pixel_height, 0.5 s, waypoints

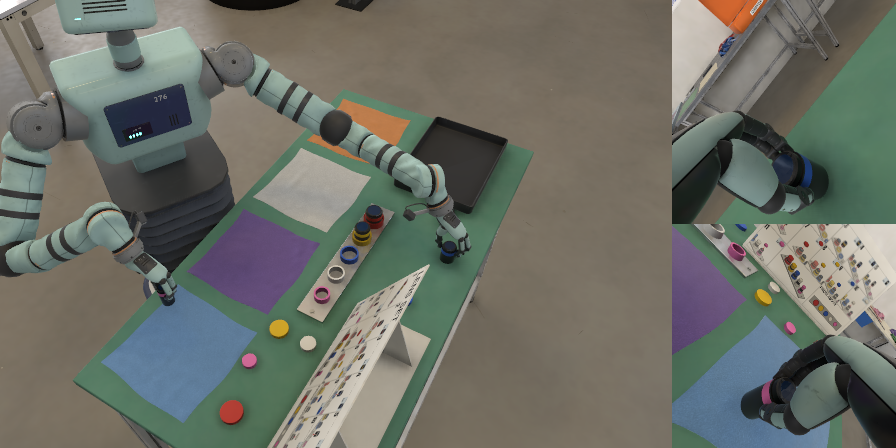R -392 1007 669, 0 100 0, 82 0 -57, 22, tips 12 21 104, 17 56 105, 3 56 105. L 286 1060 826, 0 100 0, -81 0 58, 35, tips 13 -14 105, 18 -61 105, 3 -61 105. Base. Camera 1103, 0 76 65, 100 0 0

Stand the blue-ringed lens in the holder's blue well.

R163288097500500500485t502527490i499480492m501492497 L448248043500500500481t503467489i500520494m501512496 B500500500
